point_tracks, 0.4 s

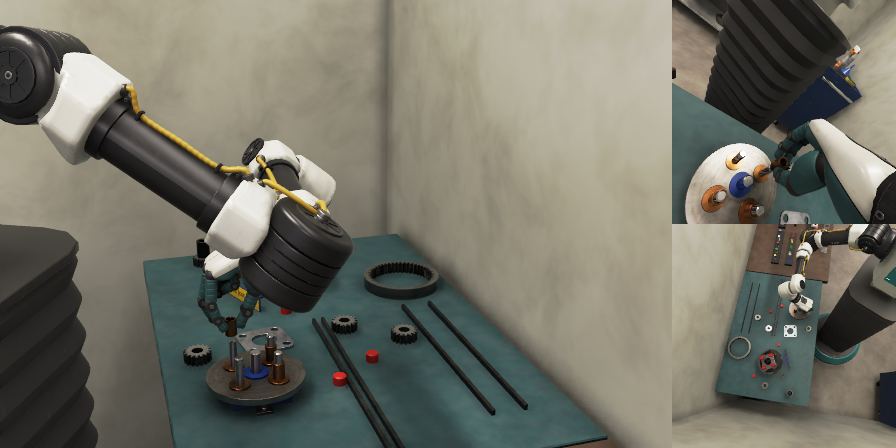R -153 141 1230, -4 95 32, -98 2 -19, 9, tips 14 34 124, 24 59 125, 6 59 125, -10 43 56, -22 41 51. Base. Camera 1491, -1 -94 -33
0: (230.5, 242.1, 1.191)
1: (240.3, 319.1, 1.232)
2: (220.0, 319.8, 1.227)
3: (0.014, 0.034, 0.124)
4: (0.024, 0.059, 0.125)
5: (0.006, 0.059, 0.125)
6: (-0.010, 0.043, 0.056)
7: (-0.022, 0.041, 0.051)
base: (0.000, 0.000, 0.000)

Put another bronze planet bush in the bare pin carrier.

0: (229.9, 244.9, 1.193)
1: (237.0, 321.6, 1.233)
2: (223.3, 322.2, 1.230)
3: (0.017, 0.053, 0.117)
4: (0.022, 0.050, 0.122)
5: (0.006, 0.049, 0.121)
6: (-0.010, 0.042, 0.056)
7: (-0.021, 0.041, 0.051)
